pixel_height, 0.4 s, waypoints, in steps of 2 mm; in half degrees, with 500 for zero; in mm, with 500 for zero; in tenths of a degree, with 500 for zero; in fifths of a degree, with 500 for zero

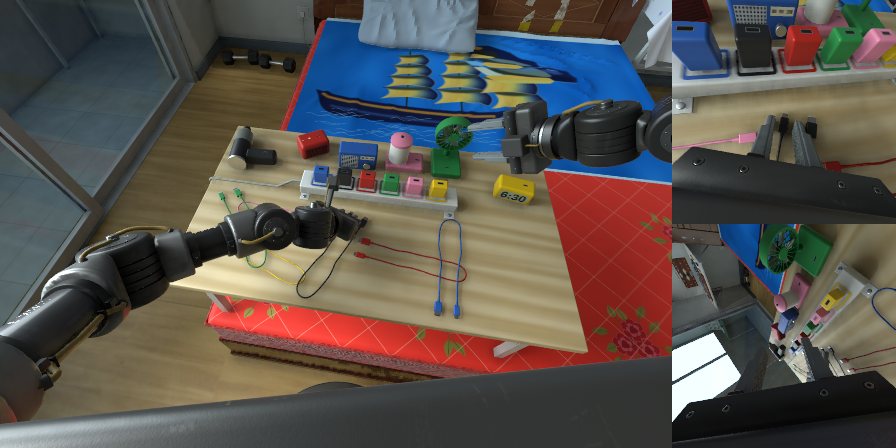R 278 441 481, -49 62 61, 32 78 -54, 47. L 28 672 463, 36 71 61, 86 0 -51, 25. Base. Head -5 57. Camera 1448, 0 84 55, 100 0 0

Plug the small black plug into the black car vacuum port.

R478141504 L346215388500501500475 B500500500
